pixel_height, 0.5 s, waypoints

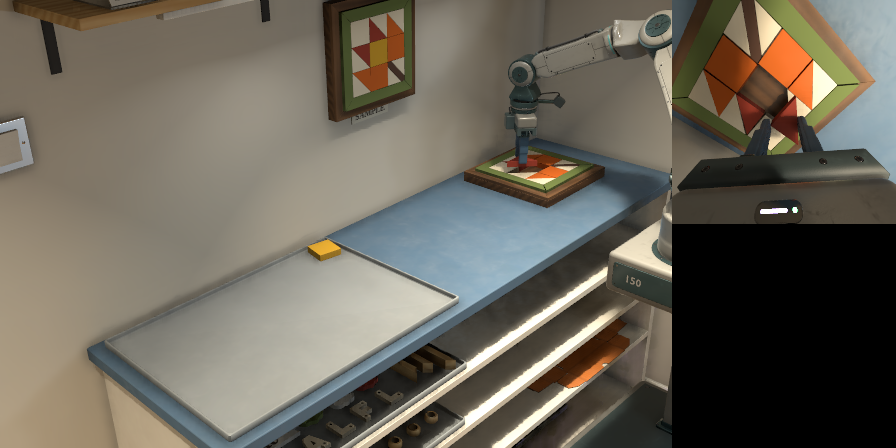R 439 837 2046, 0 100 -1, -2 -1 -100, 38. Base. Camera 918, -2 44 90, 100 5 0

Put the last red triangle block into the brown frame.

R523153080501502500497 B500500500
